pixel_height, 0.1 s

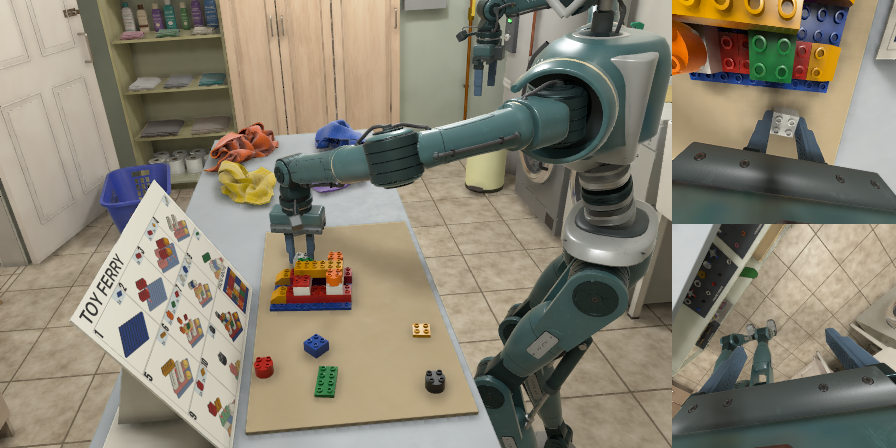R 404 395 1536, 0 100 0, 52 0 85, 110. L -109 618 1013, 0 100 1, -99 0 17, 31. Base. Camera 644, -3 47 88, 100 5 0

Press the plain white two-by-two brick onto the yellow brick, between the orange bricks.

L301256027500500500490 B500500500
